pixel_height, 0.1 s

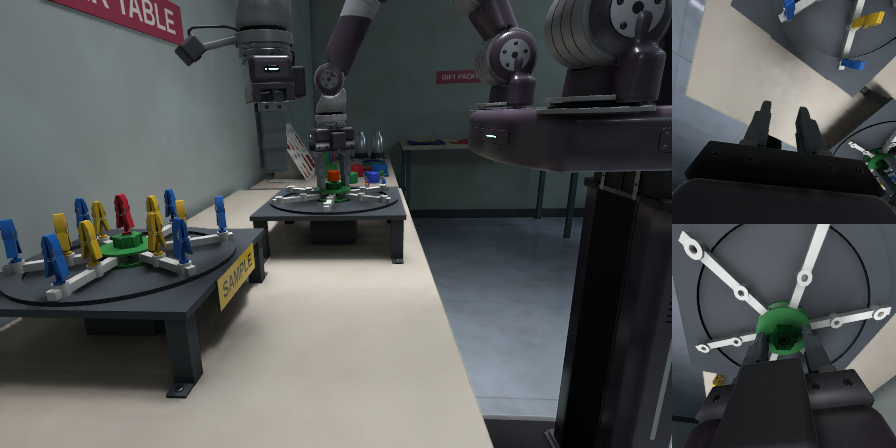R -12 154 925, 0 100 1, -92 1 -39, 49. L -84 57 526, 1 100 0, -29 0 96, 36. Base. Camera 291, -1 27 96, 100 3 0

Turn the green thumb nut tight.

R332181137500444500500 L272160234 B500500500
